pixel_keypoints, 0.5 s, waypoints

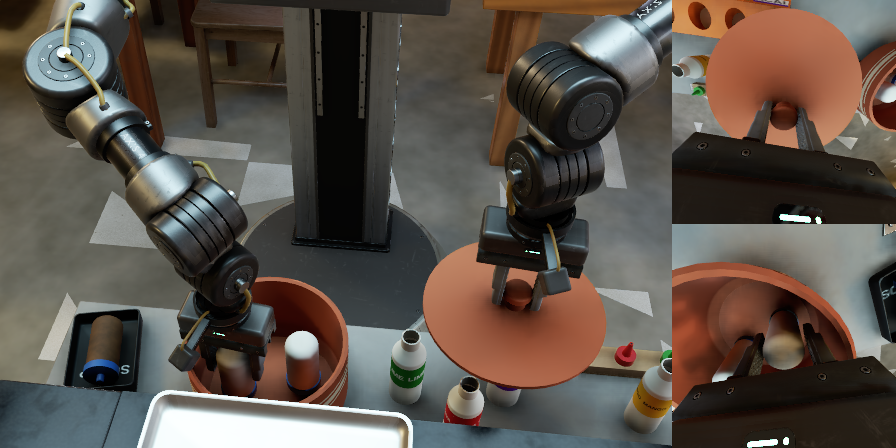R -135 188 1026, 0 68 73, -97 -18 17, 52. L 213 84 904, 0 68 74, -98 -16 15, 33. Base. Camera 963, 0 -68 -74

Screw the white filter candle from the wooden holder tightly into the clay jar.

R389628498417681523379735474 L698499498670601496687604501 B500500500
